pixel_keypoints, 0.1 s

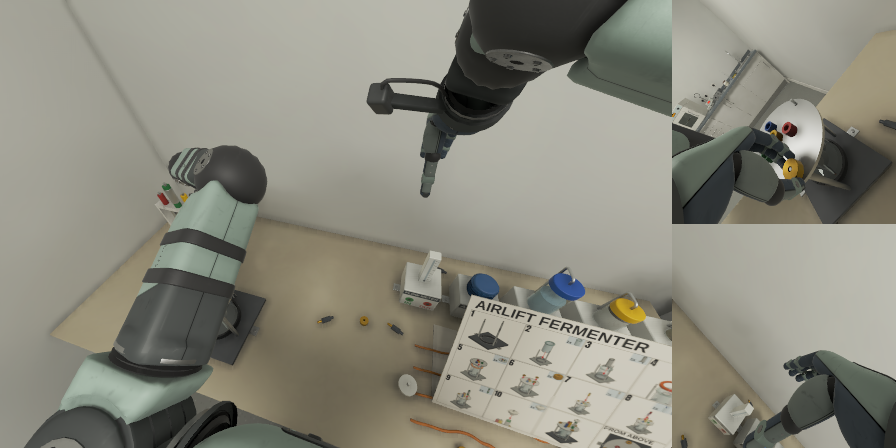R 134 -81 354, 0 68 73, 27 -70 66, 81, tips 13 -10 103, 18 89 104, 3 90 105, -11 90 102. L -315 100 617, 0 68 73, 29 -70 65, 20, tips 12 -22 105, 20 -56 105, 5 -54 105, -8 -36 48. Base. Camera 717, 0 -68 -73

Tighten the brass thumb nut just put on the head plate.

R617280501587448500589391500 L356511501382546505370569497t499501500i500499500m500499500r500500499 B500500500
